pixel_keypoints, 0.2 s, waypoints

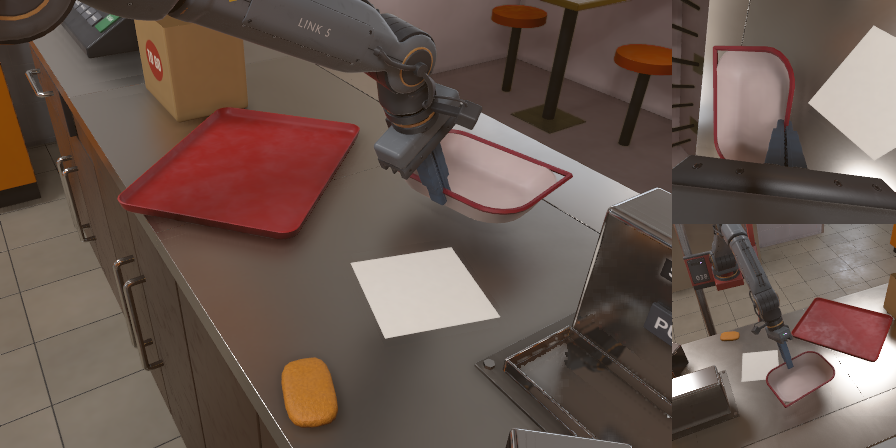R 158 -47 923, 33 56 76, -65 72 -25, 2. Camera 550, 1 -83 -56

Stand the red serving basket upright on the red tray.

R582373500603445500596456501
